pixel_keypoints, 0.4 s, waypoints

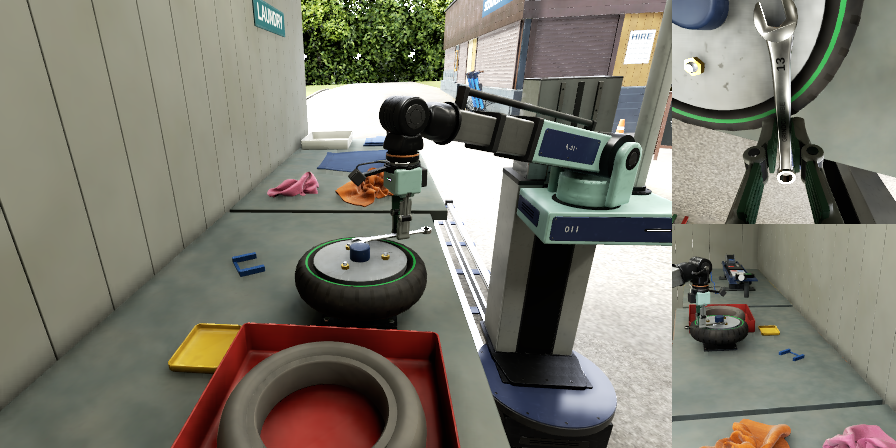R 133 12 791, 4 93 36, -25 -34 91, 12. Base. Camera 429, -3 -93 -36

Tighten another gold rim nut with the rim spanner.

R582396487582486496576482480 B500500500
